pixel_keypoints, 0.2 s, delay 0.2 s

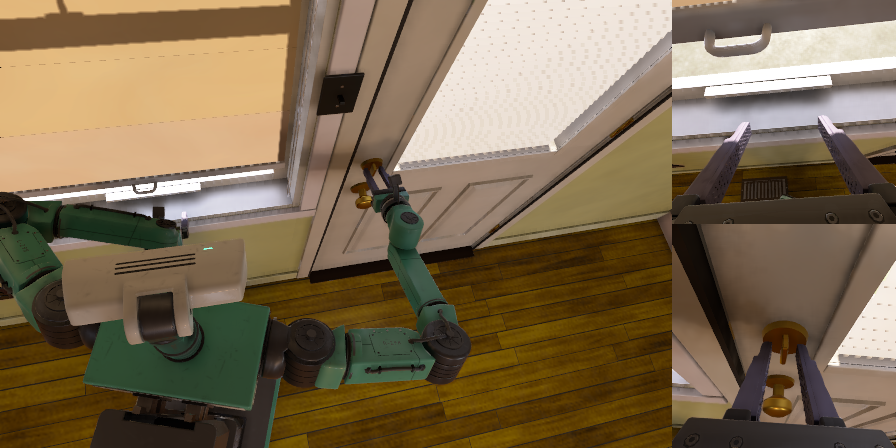R 97 -131 1273, -25 -62 74, 97 -14 21, 28. L -423 -12 1243, -25 -40 88, 97 -14 21, 80. Camera 2117, 15 -36 -92

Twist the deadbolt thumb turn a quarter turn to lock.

R553463500533422502541421498 L327522500
